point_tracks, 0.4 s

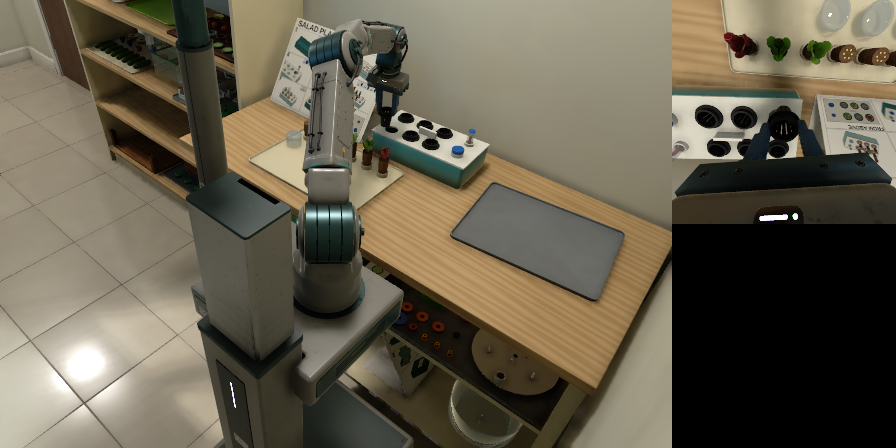R 152 -346 1545, 3 68 73, -86 -36 37, 39. Base. Camera 906, 4 -75 -66
0: (387.7, 71.8, 1.457)
1: (394.6, 110.4, 1.534)
2: (377.1, 104.9, 1.556)
base: (0.000, 0.000, 0.000)

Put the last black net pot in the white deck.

0: (395.5, 71.8, 1.470)
1: (401.1, 109.7, 1.548)
2: (385.4, 104.7, 1.568)
